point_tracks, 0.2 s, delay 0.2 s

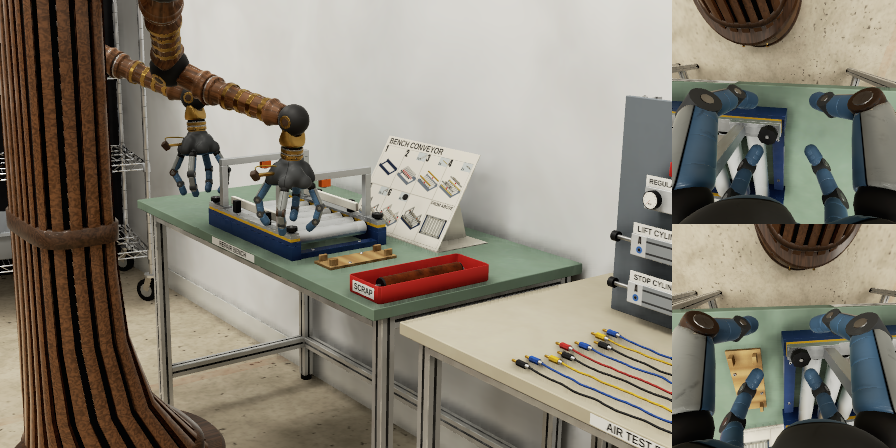R -129 -5 2705, -7 94 34, 20 -32 92, 99, tips 0 -59 179, 59 0 179, 0 59 179, -59 0 179. L -415 -109 3119, 7 99 14, -98 4 19, 99, tips 0 59 179, 59 0 179, 0 -59 179, -59 0 179. Base. Camera 1568, 0 -97 -24
0: (289.5, 178.5, 2.664)
1: (281.5, 228.3, 2.650)
2: (292.4, 214.1, 2.760)
3: (0.000, -0.059, 0.179)
4: (0.059, 0.000, 0.179)
5: (0.000, 0.059, 0.179)
6: (-0.059, 0.000, 0.179)
10: (197.7, 149.2, 3.103)
11: (182.7, 188.8, 3.131)
12: (219.3, 187.1, 3.108)
13: (0.000, 0.059, 0.179)
14: (0.059, 0.000, 0.179)
15: (0.000, -0.059, 0.179)
16: (-0.059, 0.000, 0.179)
base: (0.000, 0.000, 0.000)

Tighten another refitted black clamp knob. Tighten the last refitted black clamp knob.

0: (294.1, 179.3, 2.681)
1: (286.6, 227.8, 2.677)
2: (295.0, 214.8, 2.772)
3: (0.000, -0.051, 0.179)
4: (0.051, 0.000, 0.179)
5: (0.000, 0.050, 0.179)
6: (-0.050, 0.000, 0.179)
10: (204.0, 150.9, 3.107)
11: (191.7, 190.6, 3.128)
12: (223.4, 188.5, 3.117)
13: (0.000, 0.048, 0.179)
14: (0.051, 0.000, 0.179)
15: (0.000, -0.051, 0.179)
16: (-0.051, 0.000, 0.179)
